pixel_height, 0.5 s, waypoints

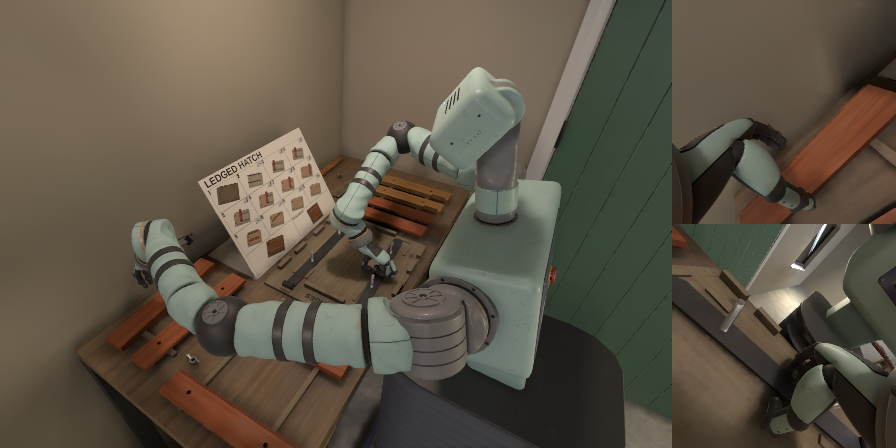R 125 703 702, 1 100 0, 85 -1 -52, 23, tips 14 15 90, 13 65 91, 5 37 63. L -423 648 603, 11 99 -5, 89 -12 -44, 70, tips 12 2 104, 18 -81 105, 3 -80 105. Base. Camera 713, 1 60 80, 100 -1 0

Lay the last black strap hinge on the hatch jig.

R378275010500500500499t500500501i500499500m500500499 L158285065500500500500t500500500i500500500m500500500 B500500501
